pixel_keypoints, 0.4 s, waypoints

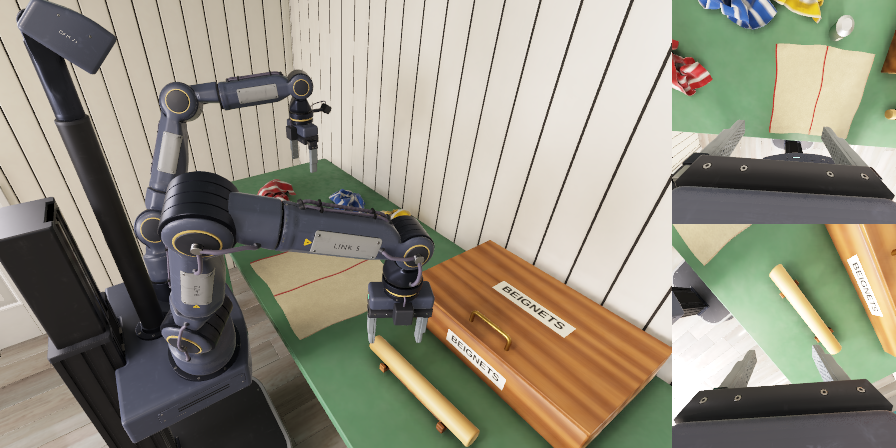R 115 216 707, 0 84 55, 100 -1 2, 80. L -98 -192 1111, 1 84 55, 53 46 -71, 110. Base. Camera 794, -1 -84 -55

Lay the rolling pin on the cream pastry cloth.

R578620555551691535592673565 L465347500477416500458395500 B500500500
